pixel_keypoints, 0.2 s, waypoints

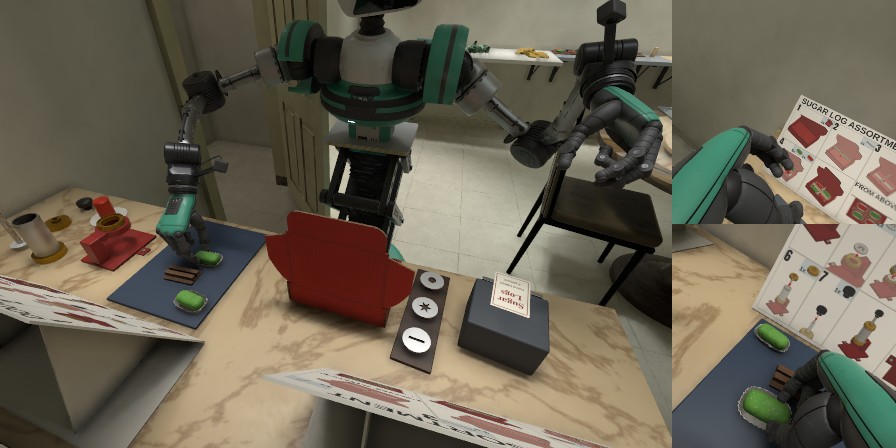R -307 67 705, 20 81 55, -26 59 -77, 12, tips 15 27 125, 15 64 126, 7 44 68, -9 40 60, -21 39 54. L 340 -75 426, -68 73 5, -50 -52 69, 34, tips 15 -22 124, 24 -71 126, 6 -71 125, -10 -40 66, -21 -39 60. Base. Camera 512, 0 -80 -61

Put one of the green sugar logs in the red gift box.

R338476498366538492360546505t501512497i502488497m500500497r499501497l500501498 L810317497728405495766426502t500500500i501500500m500500500r500500498l500500499 B499500500
